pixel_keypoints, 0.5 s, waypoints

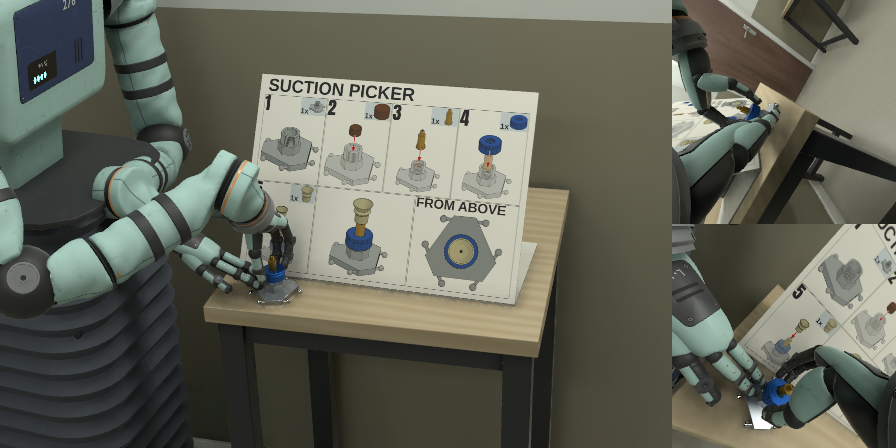R -94 64 1620, 5 89 45, 50 -41 77, 36, tips 11 15 104, 20 63 105, 5 64 105. L -181 100 1686, 23 77 60, -93 -2 38, 26, tips 47 -87 63, 22 -121 81, 4 -129 85. Base. Camera 827, -5 -89 -45

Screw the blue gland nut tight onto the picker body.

R429452499439578497432550503t501500500i500502500m500501500 L363522503371607504389612509i504528520m505515513 B500500500
